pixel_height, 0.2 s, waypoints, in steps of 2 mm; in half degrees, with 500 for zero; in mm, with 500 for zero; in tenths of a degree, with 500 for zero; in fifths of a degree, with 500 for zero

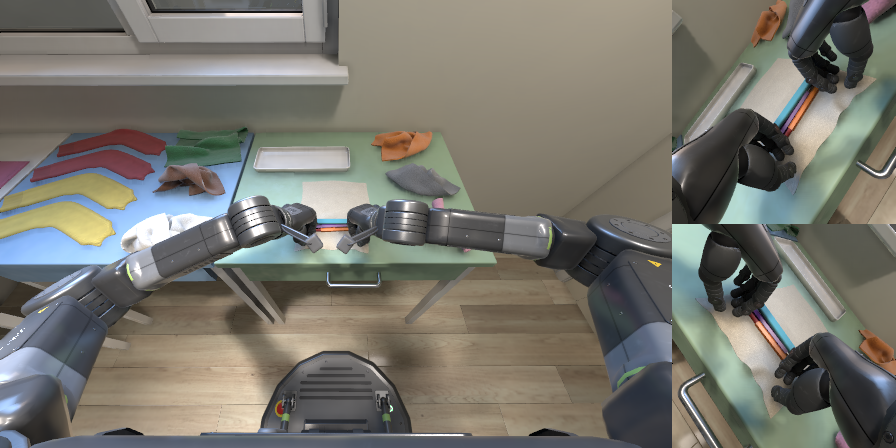R 56 515 317, 0 100 0, -42 0 91, 9, tips 15 35 124, 21 60 126, 4 59 125, -13 59 121, -28 60 109. L -77 515 319, 0 100 0, -43 0 -90, 8, tips 15 -35 124, 22 -58 125, 4 -59 125, -13 -58 121, -27 -61 109. Base. Head 0 48. Camera 1290, 0 82 58, 100 0 0

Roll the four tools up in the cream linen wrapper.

R358242387500500500503t500498501i500501500m500500500r500500500l500500500 L305241386500500500501t500500500i500500500m501500500r500500500l500500500 B500500500 E501500
